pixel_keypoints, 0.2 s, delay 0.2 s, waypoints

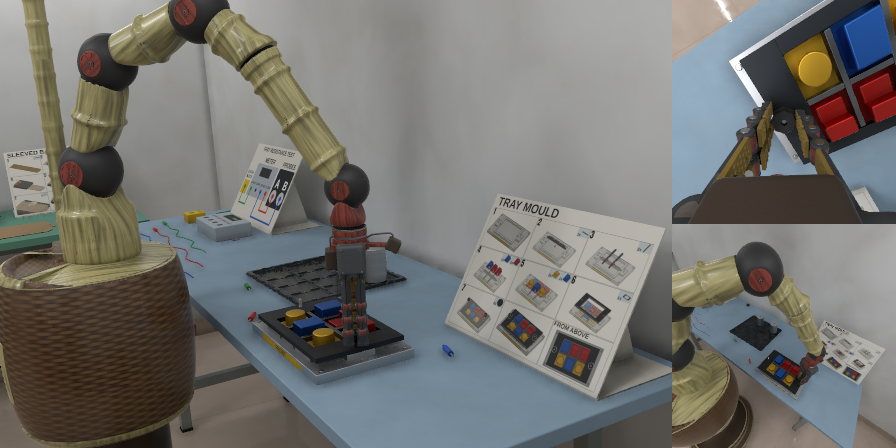R 36 202 1353, 6 97 23, -1 -23 97, 30. Base. Camera 1376, -7 -97 -23

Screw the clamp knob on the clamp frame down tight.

R515567500519668495518649505 B500499500
